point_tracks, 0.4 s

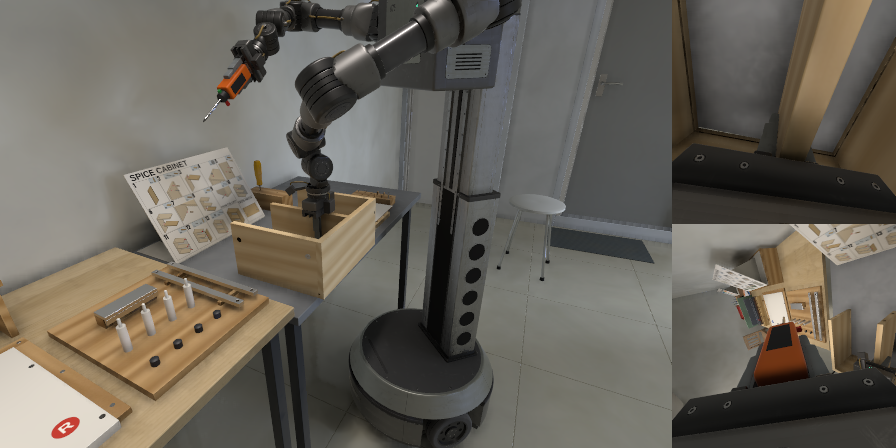R -295 -405 1027, -38 82 -43, 30 54 78, 42. L -46 30 1066, 3 91 40, 47 -37 80, 16. Base. Camera 1279, -3 -91 -40
0: (252.3, 55.9, 1.078)
1: (226.6, 72.5, 1.002)
2: (237.9, 90.9, 1.051)
10: (317.5, 194.8, 1.018)
11: (322.5, 230.6, 1.080)
12: (316.4, 235.3, 1.052)
base: (0.000, 0.000, 0.000)

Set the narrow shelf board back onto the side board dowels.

0: (252.5, 55.6, 1.077)
1: (227.6, 73.7, 1.006)
2: (237.1, 89.2, 1.046)
10: (317.6, 190.4, 1.012)
11: (320.6, 227.6, 1.069)
12: (317.2, 230.2, 1.053)
